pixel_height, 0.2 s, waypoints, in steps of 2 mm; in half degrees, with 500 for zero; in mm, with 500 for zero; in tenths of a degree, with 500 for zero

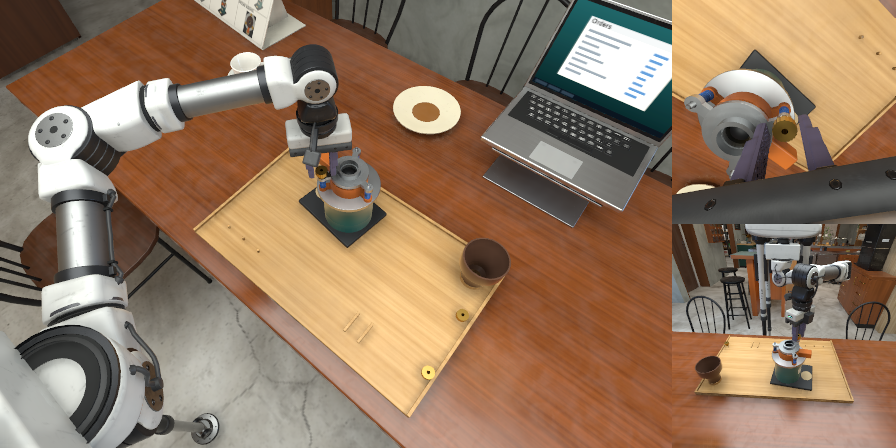R -41 605 480, 0 100 0, -99 0 -14, 32. Base. Camera 1537, -2 86 51, 100 2 0

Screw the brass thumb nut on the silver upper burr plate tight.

R321169466500441500500 B500500500
